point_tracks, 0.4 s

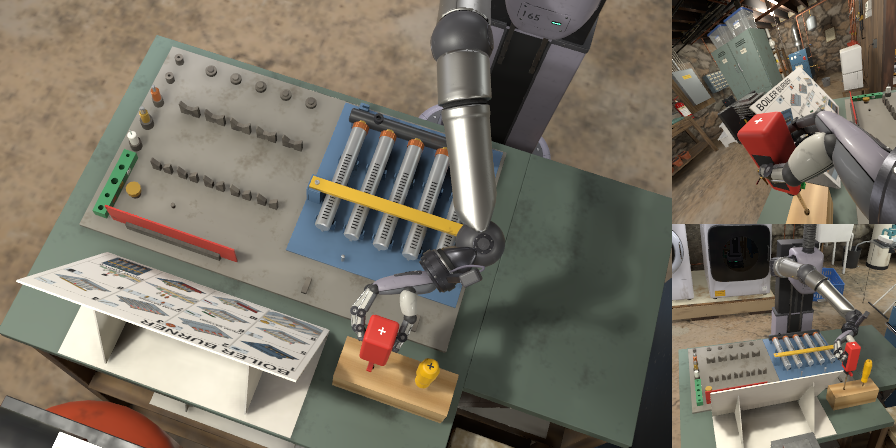R 58 162 1138, -32 95 -3, -94 -32 11, 36, tips 13 11 104, 18 59 106, 4 60 105, -10 61 101. Base. Camera 1344, 3 -39 -92
0: (402.5, 256.7, 1.141)
1: (394.2, 343.1, 1.135)
2: (356.8, 329.9, 1.141)
3: (0.013, 0.011, 0.104)
4: (0.018, 0.059, 0.106)
5: (0.004, 0.060, 0.105)
6: (-0.010, 0.061, 0.101)
base: (0.000, 0.000, 0.000)

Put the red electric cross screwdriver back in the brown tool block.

0: (402.0, 258.6, 1.150)
1: (388.9, 342.7, 1.144)
2: (361.6, 333.1, 1.148)
3: (0.015, 0.042, 0.096)
4: (0.018, 0.045, 0.101)
5: (0.004, 0.047, 0.099)
6: (-0.010, 0.058, 0.101)
